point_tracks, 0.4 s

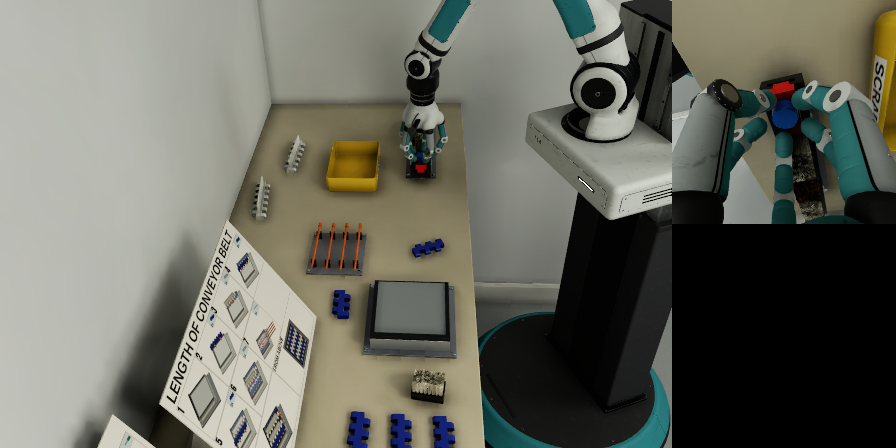R 219 -183 1756, 6 78 62, -28 -59 76, 34, tips 0 -25 146, 24 -8 147, 15 20 147, -15 20 147, -24 -8 146. Base. Camera 1056, -6 -78 -62
0: (421.3, 110.2, 1.681)
1: (424.7, 157.0, 1.735)
2: (416.7, 146.2, 1.776)
3: (0.000, -0.025, 0.146)
4: (0.024, -0.008, 0.147)
5: (0.015, 0.020, 0.147)
6: (-0.015, 0.020, 0.147)
7: (-0.024, -0.008, 0.146)
base: (0.000, 0.000, 0.000)

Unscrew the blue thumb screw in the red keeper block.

0: (421.2, 110.2, 1.681)
1: (415.5, 156.8, 1.738)
2: (425.5, 146.4, 1.773)
4: (0.024, -0.008, 0.146)
5: (0.015, 0.020, 0.146)
6: (-0.015, 0.021, 0.147)
7: (-0.024, -0.008, 0.147)
